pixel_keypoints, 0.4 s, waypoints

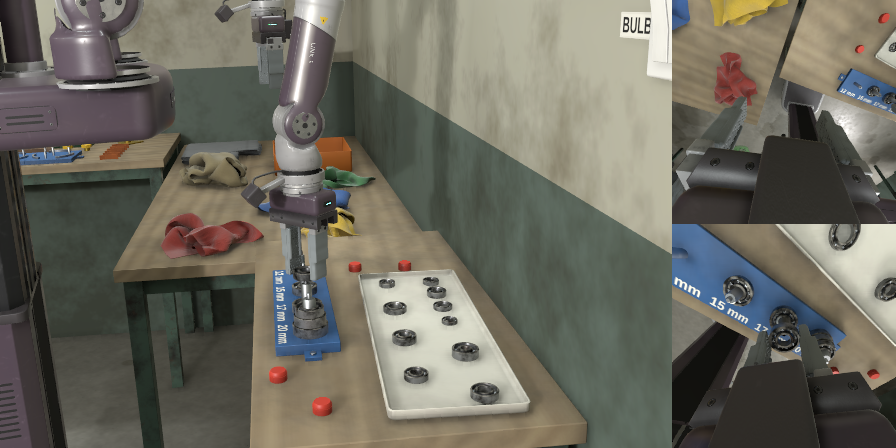R -46 67 1155, 4 96 28, 78 15 -61, 39. L -128 -284 1491, 4 96 29, 27 26 -93, 94. Base. Camera 473, -4 -96 -28

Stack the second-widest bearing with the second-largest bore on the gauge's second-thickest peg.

R465466504458574501481583507 L431191500 B500500500
